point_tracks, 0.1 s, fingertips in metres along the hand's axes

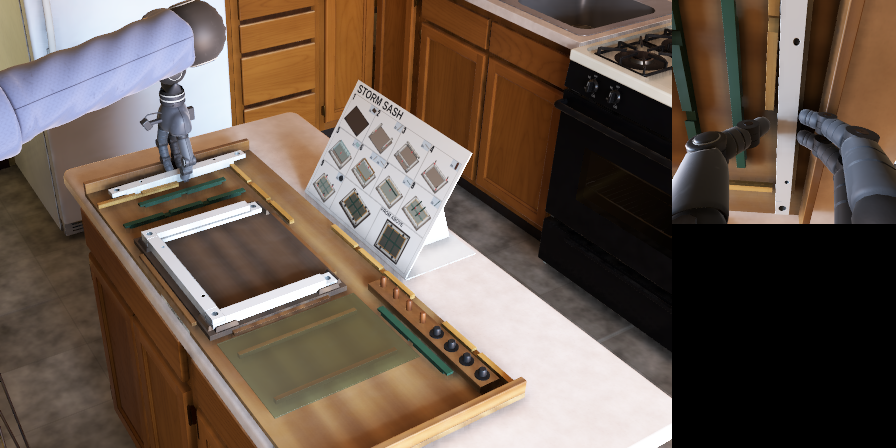R -384 -137 2238, -1 84 54, -55 -45 70, 36, tips 0 -30 177, 15 29 178, -15 29 178. Base. Camera 1150, 1 -84 -54
0: (174.0, 123.0, 2.173)
1: (183.4, 171.9, 2.218)
2: (173.5, 162.4, 2.258)
3 thumb: (0.000, -0.030, 0.177)
4 index: (0.015, 0.029, 0.178)
5 middle: (-0.015, 0.029, 0.178)
base: (0.000, 0.000, 0.000)

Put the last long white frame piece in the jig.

0: (174.2, 124.2, 2.175)
1: (183.6, 173.1, 2.220)
2: (173.7, 163.5, 2.259)
4 index: (0.015, 0.028, 0.178)
